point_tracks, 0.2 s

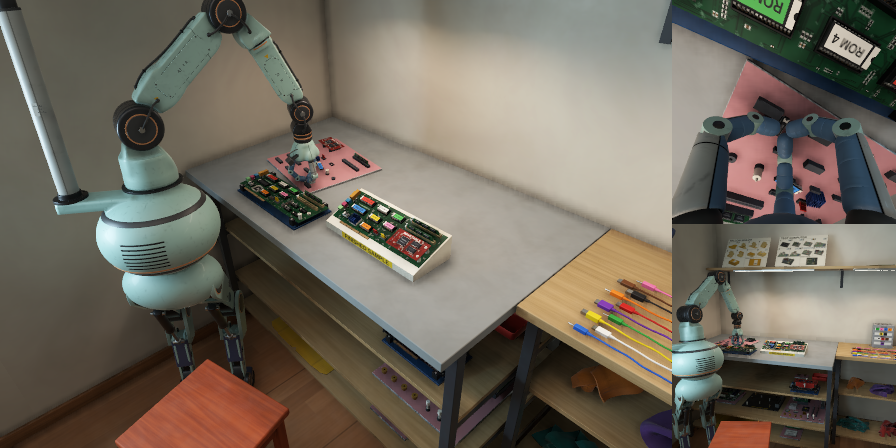R -96 -145 1655, 6 83 55, -54 -44 72, 8, tips 0 -14 133, 9 6 133, -9 6 133. Base. Camera 805, -6 -83 -55
0: (303.1, 147.2, 1.589)
1: (308.5, 181.5, 1.645)
2: (304.5, 178.4, 1.665)
3: (0.000, -0.014, 0.133)
4: (0.009, 0.006, 0.133)
5: (-0.009, 0.006, 0.133)
base: (0.000, 0.000, 0.000)

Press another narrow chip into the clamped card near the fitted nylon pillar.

0: (302.8, 144.0, 1.583)
1: (307.6, 178.1, 1.642)
2: (304.7, 175.8, 1.656)
3: (0.000, -0.011, 0.132)
4: (0.008, 0.004, 0.131)
5: (-0.007, 0.004, 0.131)
